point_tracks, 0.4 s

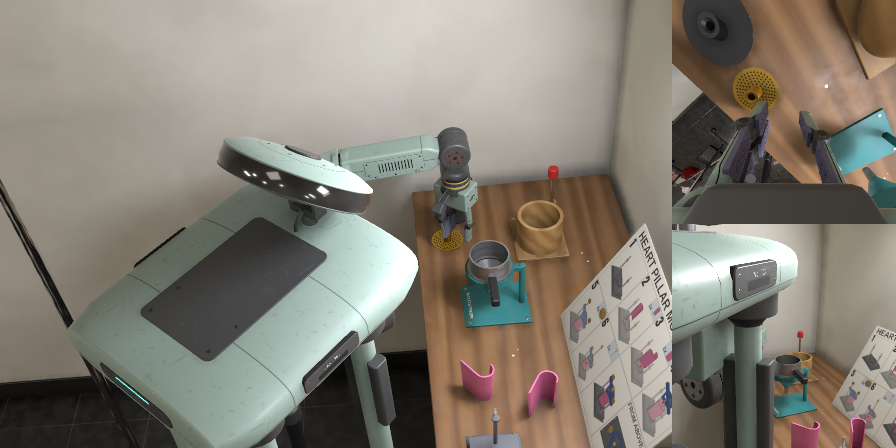R 285 15 2030, 14 73 67, 79 33 -52, 40. Base. Camera 1499, -13 -72 -68
0: (454.9, 191.0, 1.949)
1: (446.2, 225.3, 2.046)
2: (468.1, 233.9, 2.015)
base: (0.000, 0.000, 0.000)

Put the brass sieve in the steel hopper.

0: (451.8, 190.6, 1.962)
1: (443.2, 224.6, 2.059)
2: (465.0, 233.2, 2.028)
